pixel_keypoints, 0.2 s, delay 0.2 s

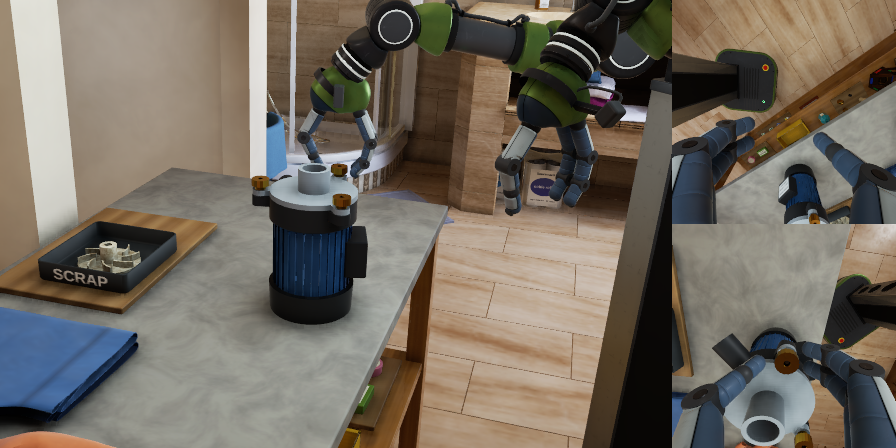R 3 -93 1207, -4 92 38, 100 6 -5, 40, tips 0 -29 146, 12 28 146, -12 28 147. L 237 -32 895, -4 92 38, -85 17 -50, 63, tips 0 41 145, 12 -39 146, -12 -40 146. Base. Camera 588, 4 -92 -38

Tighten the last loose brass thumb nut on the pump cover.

R505297499484408499519412499t500501500i500500500m500500500 L716305500674465499727448501t500500500i500500500m500500500 B500500500
